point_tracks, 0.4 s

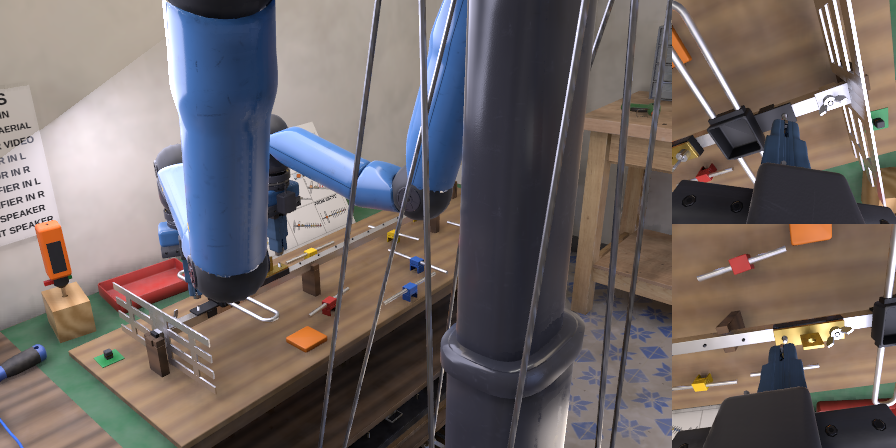R -115 40 1254, 4 92 38, -68 31 -67, 2. L -250 112 1131, 4 92 38, -97 13 -21, 2. Base. Camera 666, -4 -92 -38
0: (272.0, 185.9, 1.208)
1: (281.1, 241.4, 1.261)
2: (272.8, 245.1, 1.246)
10: (185.8, 223.4, 1.085)
11: (188.5, 286.5, 1.128)
12: (201.1, 284.6, 1.133)
base: (0.000, 0.000, 0.000)

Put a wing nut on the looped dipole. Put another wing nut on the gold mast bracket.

0: (272.7, 187.6, 1.209)
1: (281.4, 243.2, 1.261)
2: (273.8, 246.6, 1.248)
10: (185.8, 225.0, 1.085)
11: (189.0, 288.0, 1.128)
12: (200.6, 286.2, 1.133)
